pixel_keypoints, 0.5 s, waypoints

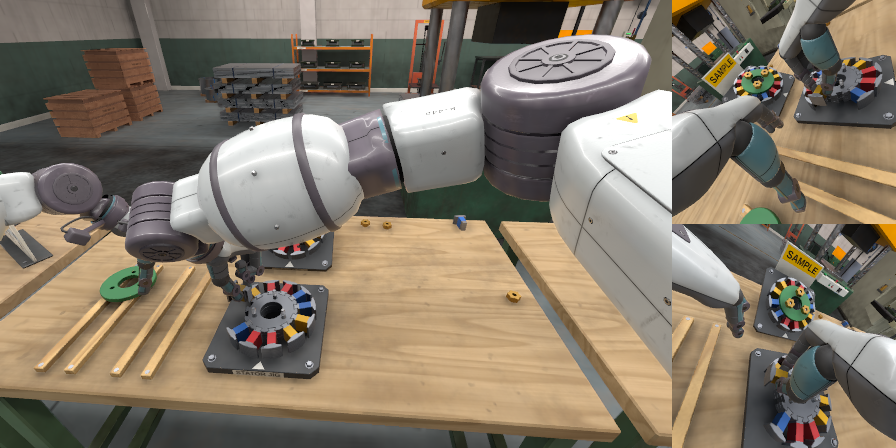R -184 127 612, 0 85 53, 47 -47 75, 0, tips 21 44 153, 24 72 155, 9 56 79. L -330 105 661, 1 85 53, -81 32 -50, 119, tips 21 14 152, 30 -128 154, 5 -130 154. Base. Head 4 32. Camera 515, 0 -85 -53

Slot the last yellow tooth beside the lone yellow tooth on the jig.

R394528493403603502410594501t507534485i506466484m500500500 L328501500t500500500i500498499m500500500 B500500500
